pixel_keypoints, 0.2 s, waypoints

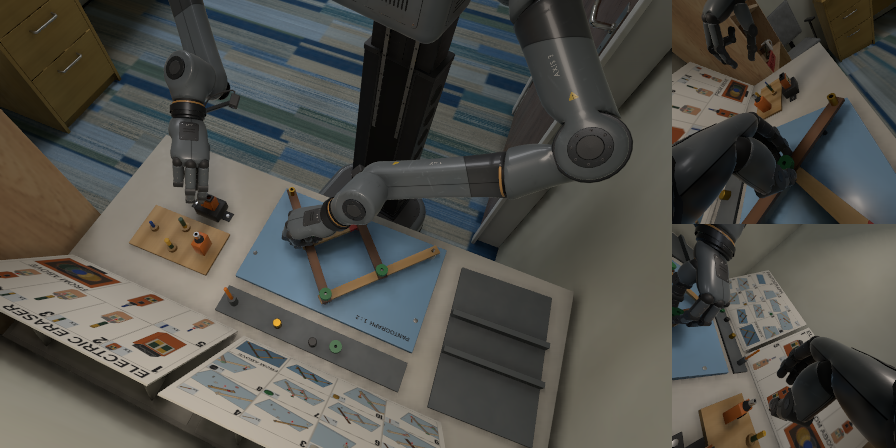R -277 -67 830, -21 80 56, 25 60 -76, 30, tips 17 23 123, 26 70 124, 6 70 124, -13 40 67. L -61 29 911, -2 48 88, 100 5 -1, 16, tips 17 -31 123, 25 -64 125, 6 -63 124, -13 -42 57. Base. Camera 1696, 3 -47 -88

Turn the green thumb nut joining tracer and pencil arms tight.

R362365500360437503360461498t500500500i500501501m500500500r500500499 L468478499475520499466517501t502479493i499512496m500507497r500501500 B500500500
